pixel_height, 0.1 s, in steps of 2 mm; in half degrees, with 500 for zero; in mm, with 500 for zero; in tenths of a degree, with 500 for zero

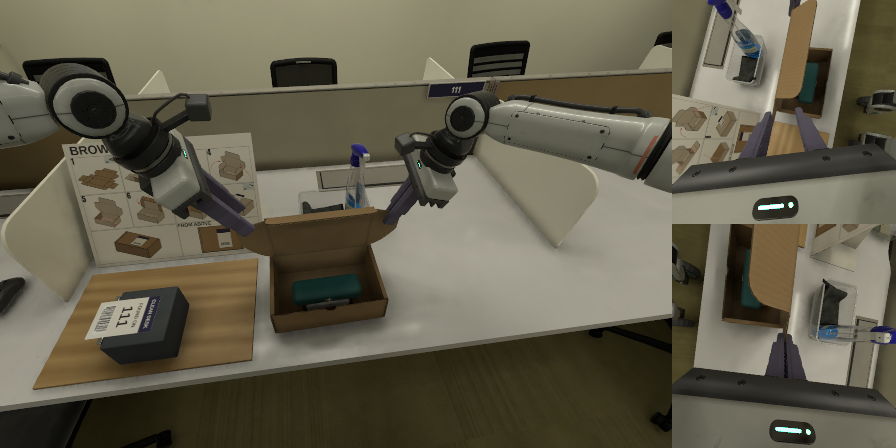R 114 437 466, -34 93 15, -13 -20 97, 2. L -164 357 379, 34 89 29, 46 10 -88, 43. Base. Camera 1367, 0 70 71, 100 0 0

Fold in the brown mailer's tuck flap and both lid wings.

R389216465501500500498 L233216492506532516503
